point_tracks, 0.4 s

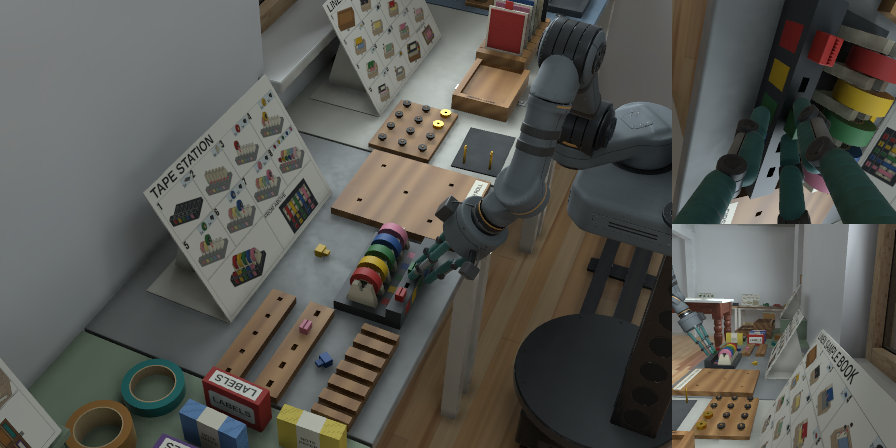R 163 89 1653, -48 48 73, -74 23 -63, 26. Base. Camera 1232, -1 -74 -67
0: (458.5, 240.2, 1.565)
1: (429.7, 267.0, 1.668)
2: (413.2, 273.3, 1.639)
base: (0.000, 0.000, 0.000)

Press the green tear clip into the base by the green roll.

0: (458.3, 242.4, 1.569)
1: (427.9, 269.7, 1.668)
2: (414.9, 274.7, 1.646)
